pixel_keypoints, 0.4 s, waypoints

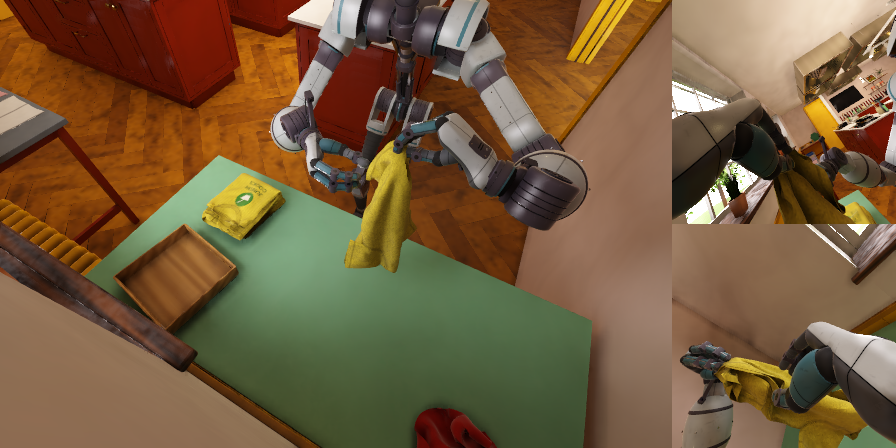R 51 -128 761, 91 35 -23, -41 74 -54, 37, tips 21 29 153, 30 86 154, 6 86 155. L 142 -156 637, -70 -6 72, 45 74 50, 0, tips 23 -43 154, 30 -65 155, 5 -63 155. Base. Camera 974, 2 -58 -82

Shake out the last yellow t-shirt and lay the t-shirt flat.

R486401491535412491527436490t500500500i500500500m500500500 L628370500571387497569378502t500478492i499515494m502507495 B500500500
